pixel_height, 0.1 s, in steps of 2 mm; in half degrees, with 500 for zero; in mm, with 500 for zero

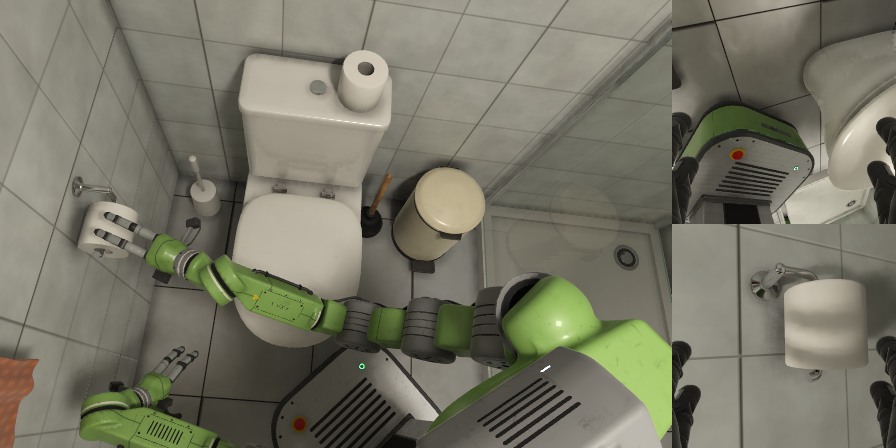R -311 968 322, -83 37 42, 40 92 -3, 126, tips 18 -74 147, 18 74 147, -18 74 146, -18 -74 146. L -225 1195 43, 32 91 26, 21 -34 92, 126, tips 18 74 147, 18 -74 147, -18 -74 147, -18 74 147. Camera 1762, 11 93 36, 99 -12 0

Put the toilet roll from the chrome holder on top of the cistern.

R133241386t500501500i500501500m500500500r500500500 L179383272
